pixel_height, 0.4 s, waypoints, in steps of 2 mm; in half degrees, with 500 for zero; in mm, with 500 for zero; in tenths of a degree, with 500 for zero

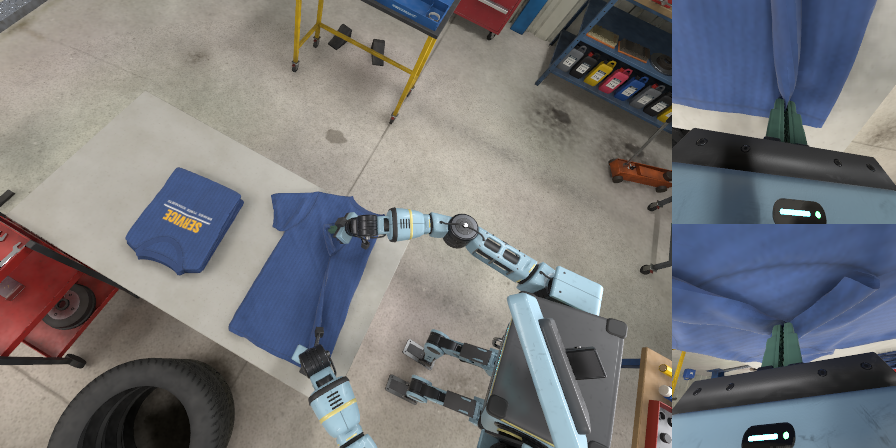R 171 1192 474, -45 86 24, -47 0 -88, 3. L 92 1194 5, -1 100 2, 89 1 -46, 3. Base. Camera 2043, 14 91 38, 99 -15 0

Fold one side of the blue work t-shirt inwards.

R335227437498500497497 L308359428500500500498 B500500500
